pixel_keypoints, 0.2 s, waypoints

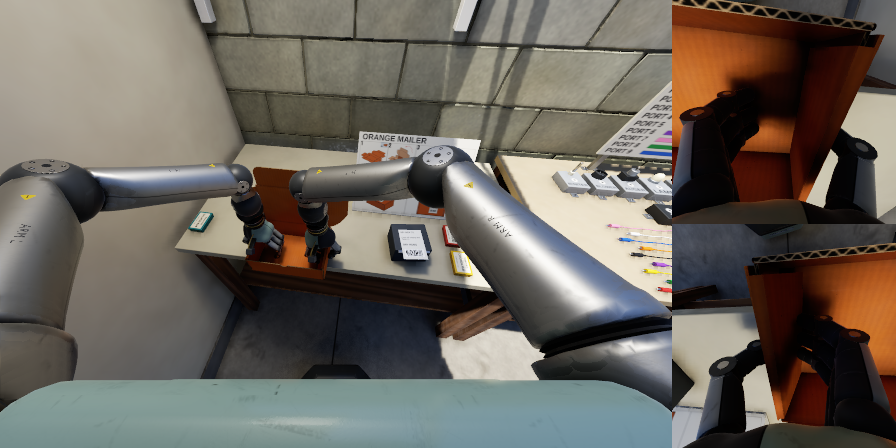R -36 105 758, 10 63 77, -99 -4 17, 21, tips 0 -16 143, 23 22 146, 0 22 146, -23 22 145. L -246 86 790, -2 62 78, -99 -10 6, 60, tips 0 40 145, 23 -41 146, 0 -38 146, -23 -38 146. Base. Head 0 52. Camera 1494, 0 -62 -79

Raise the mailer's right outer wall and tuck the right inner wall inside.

R483512500491544502486544497t500520492i500490497m500491498r500488497 L422508512421536509440540512t500500500i500506501m500501501r500493501 B500500500
